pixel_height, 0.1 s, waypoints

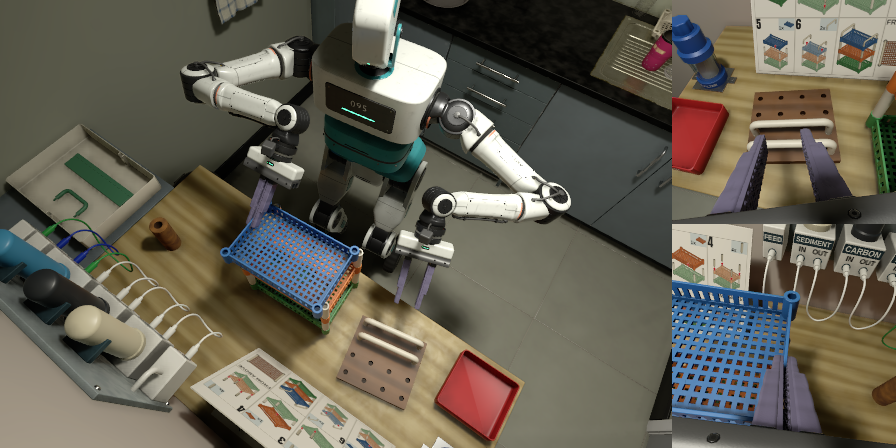R -187 860 464, -38 68 -62, -85 0 52, 3. L 191 977 306, -21 70 -68, -96 0 30, 40. Base. Camera 1163, 1 88 47, 100 -1 0

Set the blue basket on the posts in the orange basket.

R257215301500501499497 L407299187 B500500500
